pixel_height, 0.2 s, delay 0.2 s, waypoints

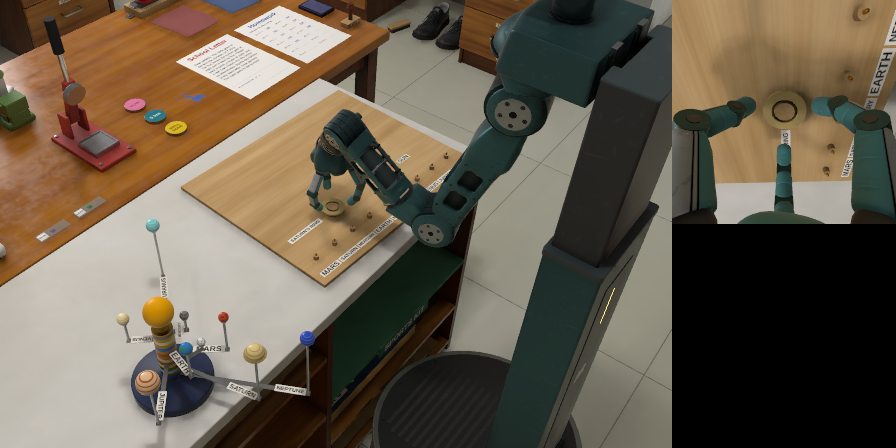R 11 1112 1266, 0 100 0, 28 0 -96, 68, tips 0 -43 153, 36 21 152, -36 21 152. Base. Camera 1167, 1 69 73, 100 -2 0

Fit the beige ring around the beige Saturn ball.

R332203031500499500499t500499500i500500500m499500500 B500500500
